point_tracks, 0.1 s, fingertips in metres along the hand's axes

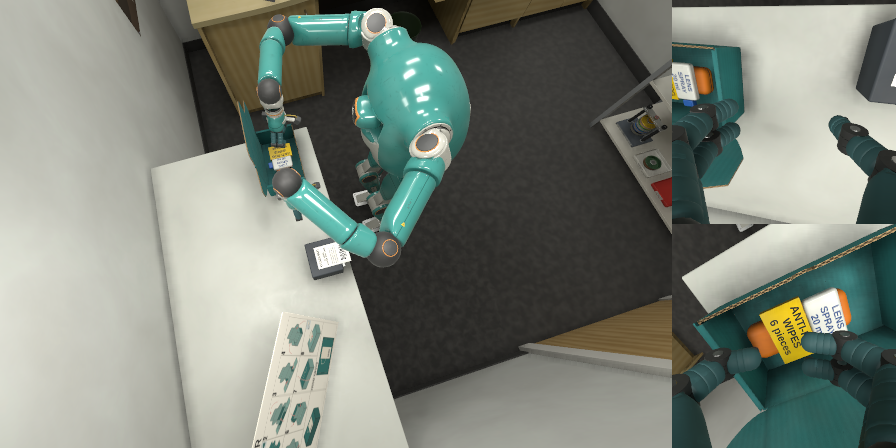R -197 -314 1166, 0 34 94, -11 94 -33, 31, tips 0 -27 129, 12 21 131, -12 22 131. L -129 -70 1015, -4 13 99, 26 96 -12, 79, tips 0 49 146, 12 -47 147, -12 -47 147. Base. Camera 1145, -1 -29 -96
0: (275.3, 115.8, 1.053)
1: (282.4, 131.4, 1.175)
2: (280.1, 143.1, 1.158)
3 thumb: (0.000, -0.027, 0.129)
4 index: (0.012, 0.021, 0.131)
5 middle: (-0.012, 0.022, 0.131)
10: (290.7, 192.4, 0.896)
11: (298.2, 215.8, 1.009)
12: (290.6, 186.4, 1.021)
13 thumb: (0.000, 0.049, 0.146)
14 index: (0.012, -0.047, 0.147)
15 middle: (-0.012, -0.047, 0.147)
base: (0.000, 0.000, 0.000)

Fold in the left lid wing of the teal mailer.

0: (276.1, 115.2, 1.060)
1: (284.7, 132.5, 1.180)
2: (280.9, 142.4, 1.164)
3 thumb: (0.000, -0.023, 0.128)
4 index: (0.012, 0.020, 0.130)
5 middle: (-0.012, 0.022, 0.130)
10: (279.4, 190.0, 0.894)
11: (287.7, 212.3, 1.010)
12: (280.3, 182.6, 1.017)
